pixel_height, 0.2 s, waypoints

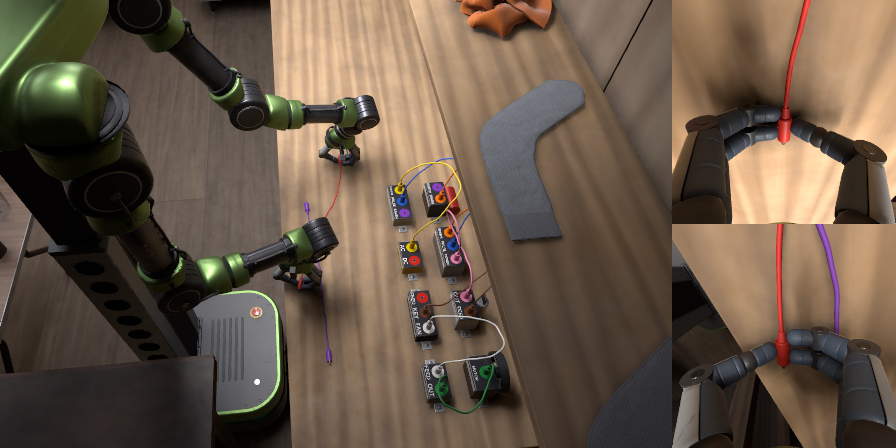R -97 1284 685, 6 100 -6, 99 -7 -10, 9, tips 0 -15 128, 12 11 131, -12 12 132. L 12 1284 1121, 2 100 5, -100 2 0, 9, tips 0 14 128, 12 -12 131, -12 -12 131. Base. Camera 1284, 0 82 57, 100 0 0

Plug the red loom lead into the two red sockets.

R301285000499500498491t500505497i500496497m500495496 L340162000500501499497t500497498i500502498m500503497 B500500500
